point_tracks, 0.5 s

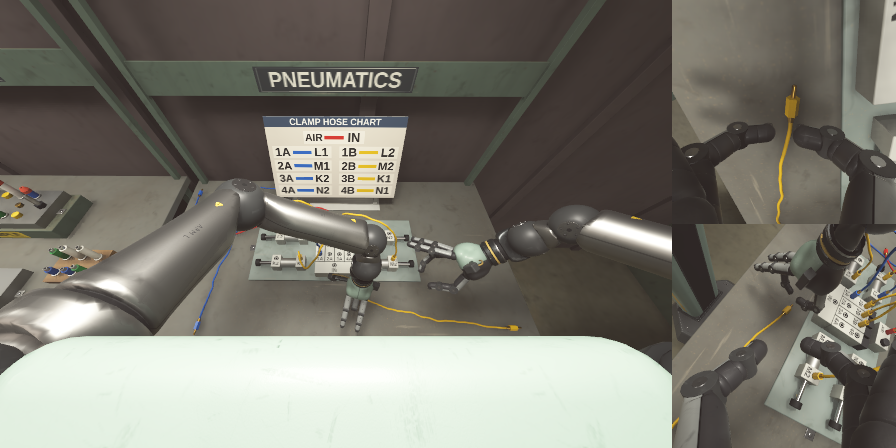R 250 141 604, -72 47 51, -47 -87 13, 30, tips 0 -25 145, 23 101 131, 0 23 147, -23 103 129. L 69 236 744, -3 58 81, 26 -78 57, 14, tips 0 17 129, 23 -103 129, 0 -15 130, -23 -103 129. Base. Head 0 57. Camera 818, 0 -54 -84
0: (473.8, 258.1, 0.543)
1: (432.6, 283.9, 0.601)
2: (422.8, 267.1, 0.607)
3: (0.000, -0.025, 0.145)
4: (0.023, 0.101, 0.131)
5: (0.000, 0.023, 0.147)
6: (-0.023, 0.103, 0.129)
10: (359.9, 280.8, 0.646)
11: (356.7, 289.2, 0.754)
12: (354.6, 299.2, 0.734)
13: (0.000, 0.017, 0.129)
14: (0.023, -0.103, 0.129)
15: (0.000, -0.015, 0.130)
16: (-0.023, -0.103, 0.129)
base: (0.000, 0.000, 0.000)
head: (0.000, 0.999)

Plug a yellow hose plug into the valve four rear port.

0: (473.8, 258.1, 0.543)
1: (432.7, 283.8, 0.601)
2: (422.9, 267.1, 0.608)
4: (0.023, 0.103, 0.129)
6: (-0.023, 0.102, 0.129)
10: (353.3, 282.8, 0.692)
11: (351.0, 290.5, 0.800)
12: (348.9, 300.1, 0.780)
16: (-0.023, -0.103, 0.128)
